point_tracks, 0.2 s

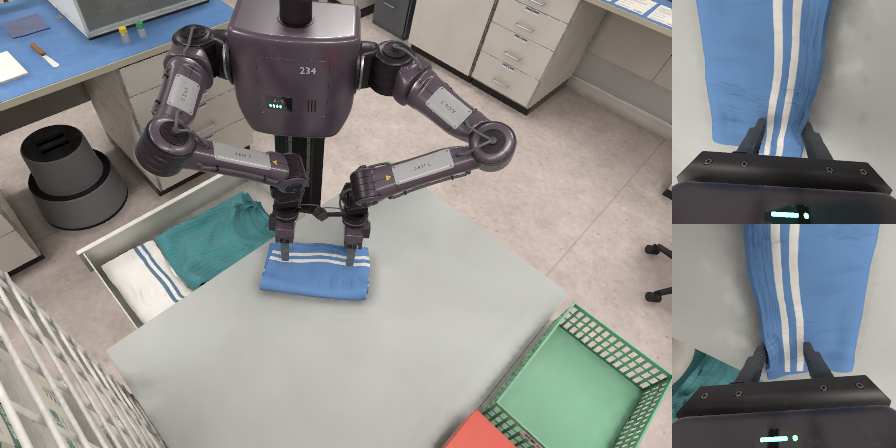R -140 69 1206, -7 76 64, -1 65 -76, 54. L 39 85 1207, -8 76 65, 1 -65 76, 52. Base. Camera 1816, 7 -61 -79
0: (285.4, 214.7, 1.128)
1: (286.7, 238.8, 1.234)
2: (284.0, 257.0, 1.177)
10: (353.1, 220.8, 1.130)
11: (348.6, 244.5, 1.235)
12: (348.8, 262.4, 1.180)
base: (0.000, 0.000, 0.000)

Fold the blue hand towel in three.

0: (285.4, 215.5, 1.125)
1: (286.9, 237.3, 1.235)
2: (284.2, 256.5, 1.181)
10: (352.8, 221.5, 1.127)
11: (348.5, 242.4, 1.237)
12: (348.6, 262.0, 1.184)
base: (0.000, 0.000, 0.001)
